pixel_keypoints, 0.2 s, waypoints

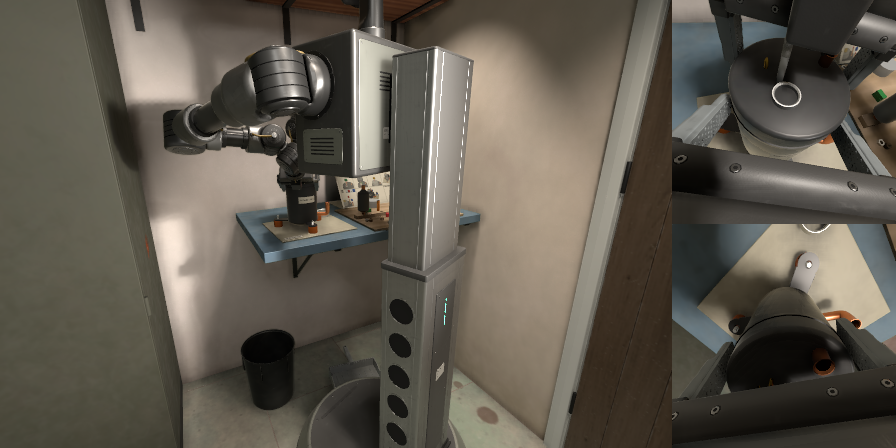R -131 -147 1200, 3 96 27, 100 -3 0, 110. L -131 -134 1147, 1 31 95, 100 -2 -1, 110. Base. Camera 356, -3 -96 -28

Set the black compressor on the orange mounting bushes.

R463394508448442503482440504 L459421494482445495444445494 B500500500
